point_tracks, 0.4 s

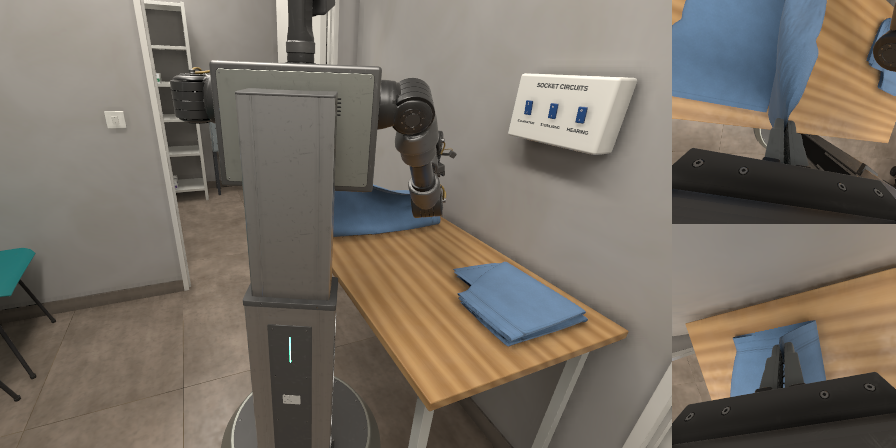R 390 -147 1431, 15 80 57, 37 49 -79, 4. L -19 -198 1263, 31 92 25, 37 13 -92, 4. Base. Camera 1397, 3 -91 -41
0: (430.6, 160.5, 1.362)
1: (428.7, 185.9, 1.440)
2: (432.1, 188.3, 1.421)
10: (319.1, 135.5, 1.234)
11: (330.9, 168.0, 1.252)
12: (328.6, 168.1, 1.274)
base: (0.000, 0.000, 0.000)

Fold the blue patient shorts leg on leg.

0: (424.3, 161.7, 1.398)
1: (423.9, 187.1, 1.471)
2: (427.0, 189.0, 1.453)
10: (313.9, 140.5, 1.290)
11: (325.5, 171.4, 1.309)
12: (323.6, 171.6, 1.328)
